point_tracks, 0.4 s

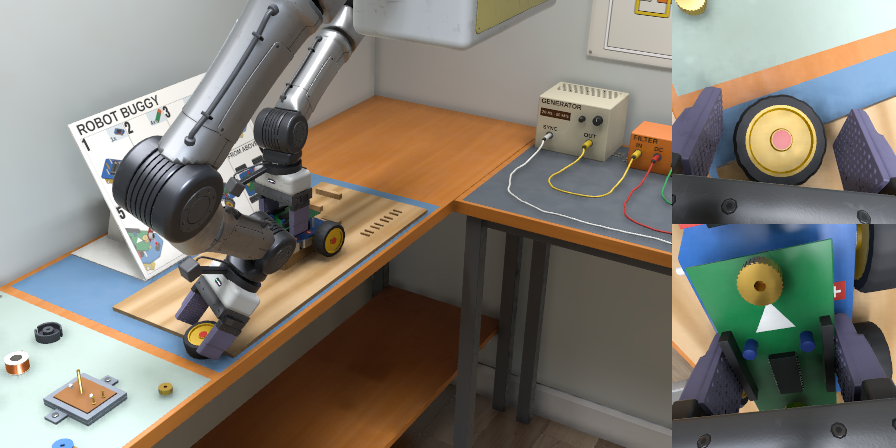R -94 -7 1704, 1 90 44, -74 -29 61, 63. L -210 166 1443, -59 80 15, -47 -49 73, 82. Base. Camera 1672, -1 -90 -44
0: (281.0, 158.0, 1.651)
1: (299.6, 226.1, 1.679)
2: (267.4, 212.9, 1.729)
10: (243.3, 269.5, 1.425)
11: (186.7, 312.6, 1.480)
12: (211.0, 350.5, 1.406)
base: (0.000, 0.000, 0.000)

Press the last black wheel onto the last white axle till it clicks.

0: (280.8, 157.4, 1.652)
1: (296.4, 224.3, 1.684)
2: (270.1, 213.6, 1.725)
10: (243.9, 269.4, 1.426)
11: (190.6, 317.8, 1.470)
12: (207.5, 344.2, 1.418)
